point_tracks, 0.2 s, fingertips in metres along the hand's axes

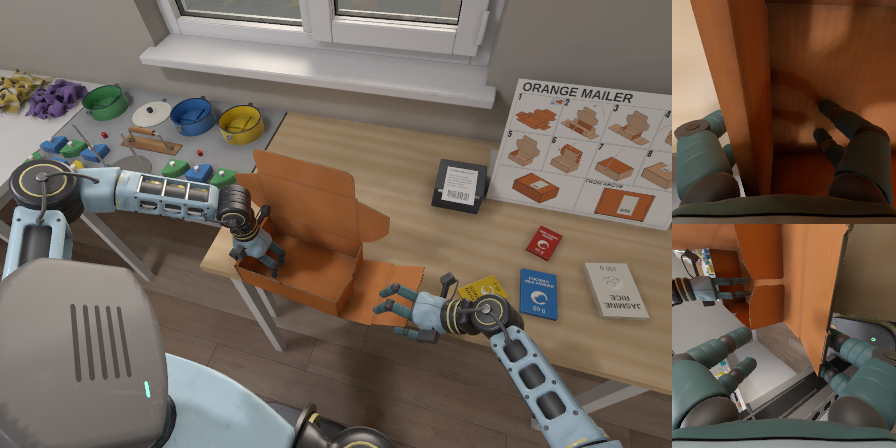R 107 179 778, -71 10 70, 59 63 50, 61, tips 19 -38 120, 19 39 120, -19 38 120, -19 -38 120. L -182 95 943, 10 59 80, 92 25 -30, 70, tips 19 43 129, 19 -43 129, -19 -43 129, -19 43 129. Base. Camera 821, -7 -58 -81
0: (440.6, 314.7, 0.694)
1: (377.0, 300.4, 0.758)
2: (397.7, 321.0, 0.798)
3 thumb: (0.019, -0.038, 0.120)
4 index: (0.019, 0.039, 0.120)
5 middle: (-0.019, 0.038, 0.120)
6 ring: (-0.019, -0.038, 0.120)
10: (247.5, 234.1, 0.846)
11: (277.3, 266.7, 0.929)
12: (245.8, 256.4, 0.956)
13 thumb: (0.019, 0.043, 0.129)
14 index: (0.019, -0.043, 0.129)
15 middle: (-0.019, -0.043, 0.129)
16 ring: (-0.019, 0.043, 0.129)
base: (0.000, 0.000, 0.000)

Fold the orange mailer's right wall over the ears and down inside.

0: (441.9, 301.7, 0.684)
1: (375.8, 283.7, 0.735)
2: (391.9, 305.0, 0.782)
4 index: (0.019, 0.038, 0.120)
5 middle: (-0.019, 0.039, 0.121)
10: (249.8, 237.1, 0.853)
11: (277.9, 269.0, 0.938)
12: (246.2, 258.1, 0.963)
13 thumb: (0.019, 0.044, 0.129)
16 ring: (-0.019, 0.046, 0.131)
